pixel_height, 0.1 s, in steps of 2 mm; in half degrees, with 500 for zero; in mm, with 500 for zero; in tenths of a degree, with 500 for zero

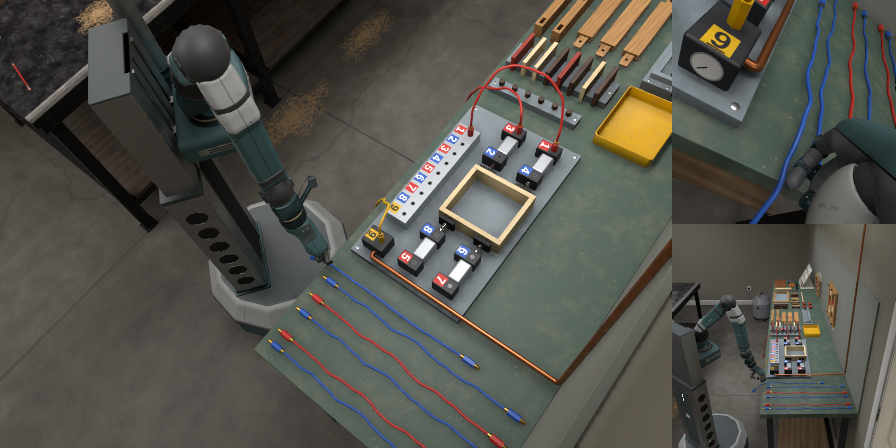R -253 1252 619, -11 97 20, 53 23 -82, 22, tips 17 21 107, 17 72 109, 6 43 74. Base. Camera 2100, -14 87 48, 99 16 0

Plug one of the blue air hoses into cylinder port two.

R313248423506513499496t500502499i501496499m500501500 B500500500
